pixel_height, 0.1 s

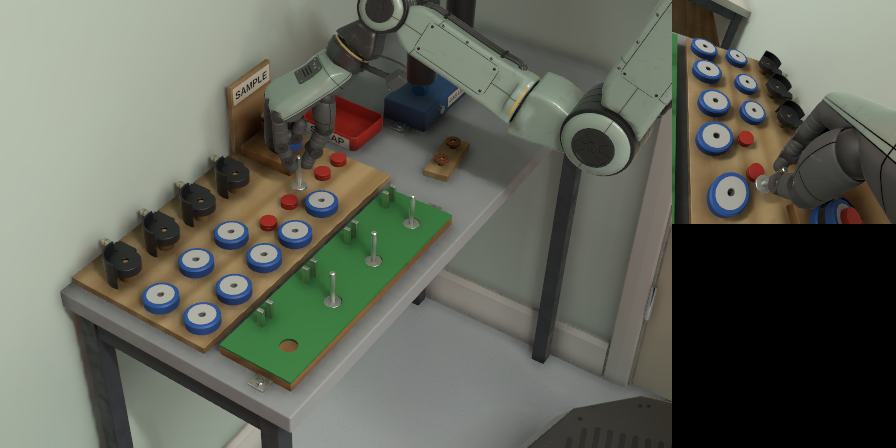R -57 987 1319, -6 100 -1, -96 -6 -26, 0, tips 19 44 149, 22 66 150, 8 52 87, -13 48 77. Base. Camera 1071, 0 64 77, 100 0 0

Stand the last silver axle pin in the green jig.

R295173095501500498501t502513496i502488496m500500496r500500496 B500500500
